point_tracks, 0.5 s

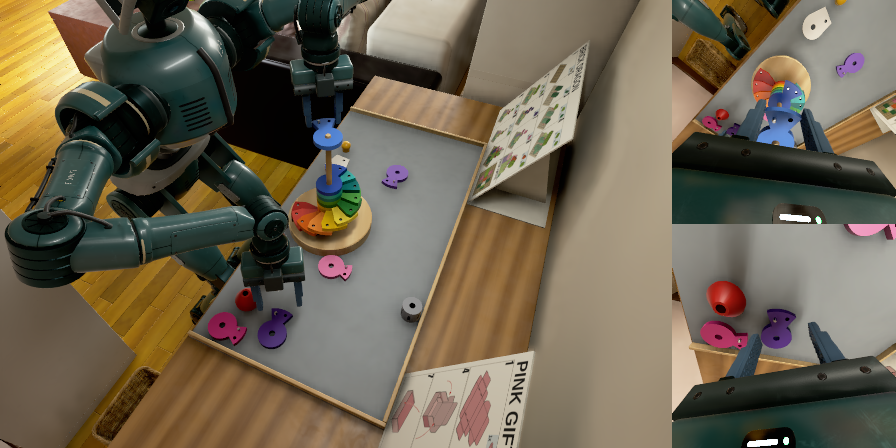R -111 152 849, 3 77 63, 99 -10 7, 66. L -26 -215 875, 1 65 76, 98 -15 12, 49. Base. Camera 1564, -1 -63 -78
0: (270.8, 255.8, 0.773)
1: (256.5, 302.5, 0.846)
2: (300.1, 297.8, 0.852)
10: (320.1, 62.0, 0.784)
11: (338.7, 115.2, 0.879)
12: (305.4, 119.4, 0.871)
base: (0.000, 0.000, 0.000)

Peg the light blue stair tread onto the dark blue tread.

0: (271.6, 259.0, 0.782)
1: (258.7, 304.7, 0.855)
2: (299.3, 300.3, 0.861)
10: (320.4, 68.5, 0.794)
11: (336.4, 120.9, 0.888)
12: (308.1, 124.4, 0.881)
